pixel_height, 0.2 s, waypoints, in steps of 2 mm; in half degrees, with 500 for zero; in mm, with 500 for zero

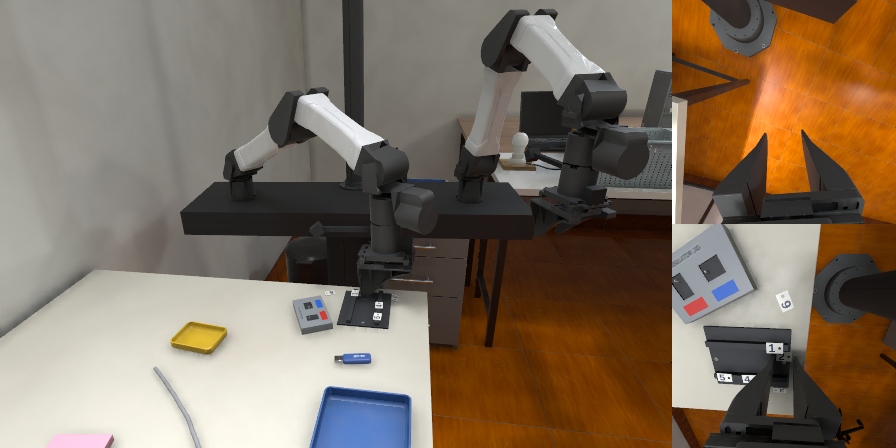R 43 455 704, 3 100 -6, 25 5 97, 26. L 399 353 737, -1 100 0, 97 1 26, 45. Camera 1250, -1 41 91, 100 3 0

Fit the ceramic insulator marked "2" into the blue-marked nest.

R364287398501496500501 L547228449
